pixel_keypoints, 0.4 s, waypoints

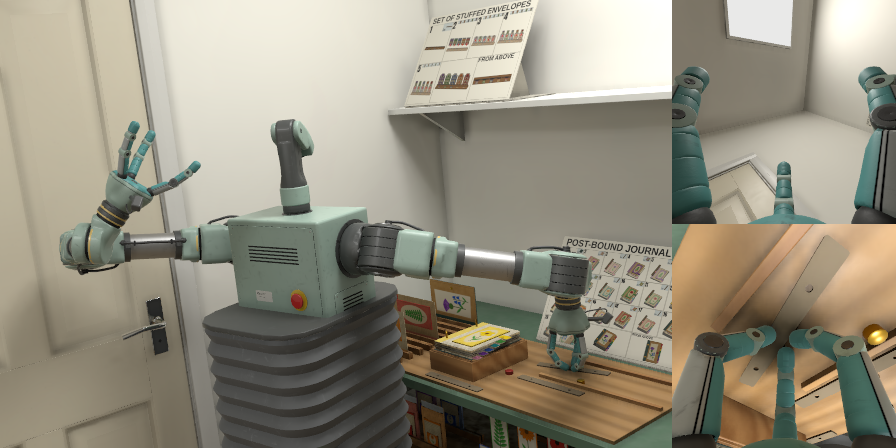R 573 344 1920, 11 98 19, -62 22 -76, 14, tips 0 -18 144, 11 9 143, -11 9 143. L -348 -158 1561, 55 -83 1, 83 55 2, 142, tips 0 82 147, 71 -41 147, -71 -41 147. Base. Camera 756, -11 -98 -17

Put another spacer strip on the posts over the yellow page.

R729610496733678493730683499t500503499i498497499m502497499 L291455500358413500290346500 B500500500
